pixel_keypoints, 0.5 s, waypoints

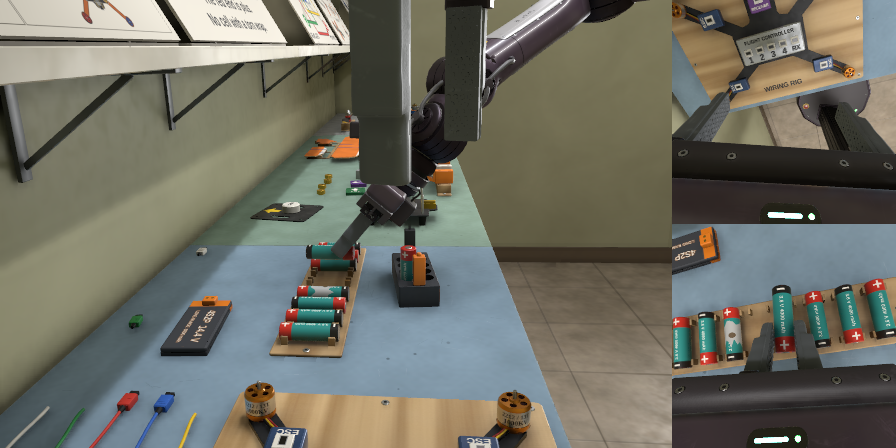R 10 31 841, -61 74 29, 20 -21 96, 20. L 48 -45 293, 4 96 29, 45 -28 85, 110. Base. Camera 333, -4 -96 -29

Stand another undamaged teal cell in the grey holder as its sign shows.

R583378497523471480538486458 L595075503627342502543399502
